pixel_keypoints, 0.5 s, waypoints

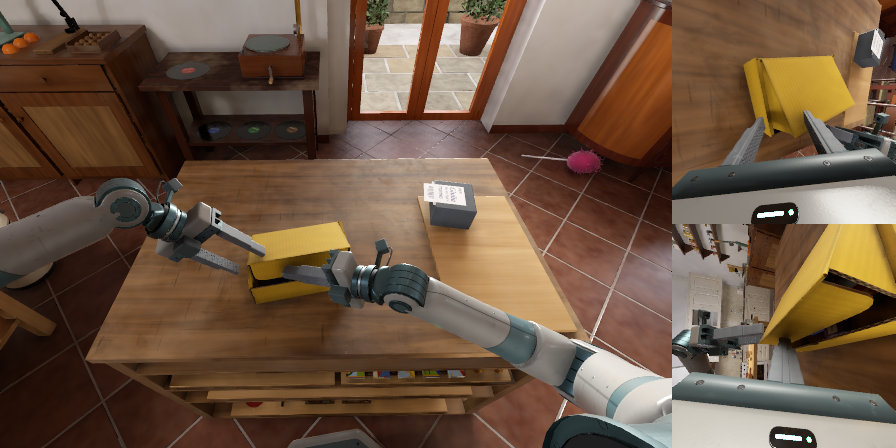R -102 106 669, -87 -3 48, 32 71 63, 0. L -200 79 678, 58 44 69, 79 -52 -33, 73. Base. Head -9 49. Camera 688, 0 -66 -75

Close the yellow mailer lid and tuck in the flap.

R504596484453579483459590490 L367535522426552521400579517 B500500500 E500500
